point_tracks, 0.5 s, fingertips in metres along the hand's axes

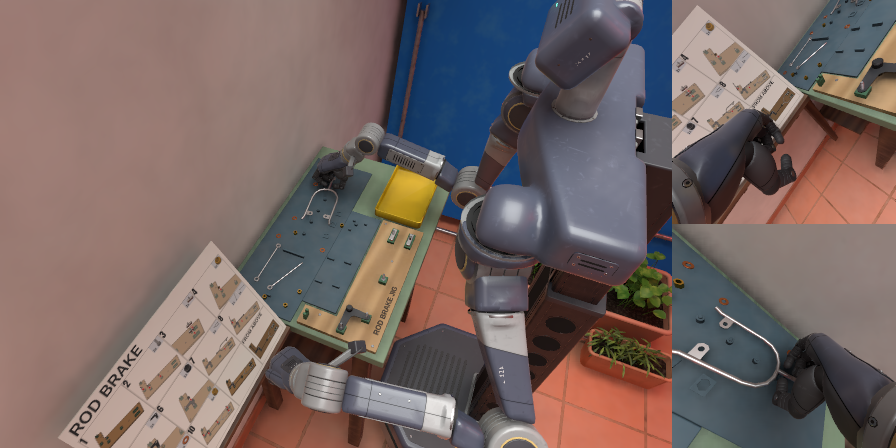R -17 -113 1402, 2 64 77, -94 -24 23, 7, tips 17 31 106, 18 63 108, 6 43 74, -10 41 65, -21 40 59. L -81 326 957, 1 65 76, 66 57 -49, 8, tips 18 -30 106, 18 -64 108, 6 -43 74, -10 -40 66, -22 -39 60. Base. Camera 1005, 0 -65 -76
0: (328.3, 157.0, 1.310)
1: (333.7, 187.3, 1.399)
2: (325.3, 185.3, 1.405)
3 thumb: (0.017, 0.031, 0.106)
4 index: (0.018, 0.063, 0.108)
5 middle: (0.006, 0.043, 0.074)
6 ring: (-0.010, 0.041, 0.065)
7 little: (-0.021, 0.040, 0.059)
10: (291.9, 354.0, 0.865)
11: (300.6, 383.4, 0.950)
12: (292.2, 373.5, 0.964)
13 thumb: (0.018, -0.030, 0.106)
14 index: (0.018, -0.064, 0.108)
15 middle: (0.006, -0.043, 0.074)
16 ring: (-0.010, -0.040, 0.066)
17 little: (-0.022, -0.039, 0.060)
base: (0.000, 0.000, 0.000)

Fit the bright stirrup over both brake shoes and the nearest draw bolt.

0: (328.0, 148.4, 1.285)
1: (333.6, 179.8, 1.374)
2: (325.0, 177.8, 1.380)
4 index: (0.017, 0.064, 0.108)
5 middle: (0.006, 0.043, 0.075)
7 little: (-0.021, 0.039, 0.060)
10: (291.9, 354.0, 0.865)
11: (300.7, 383.5, 0.950)
12: (292.2, 373.5, 0.964)
14 index: (0.018, -0.063, 0.108)
15 middle: (0.006, -0.043, 0.073)
16 ring: (-0.010, -0.040, 0.065)
17 little: (-0.021, -0.039, 0.059)
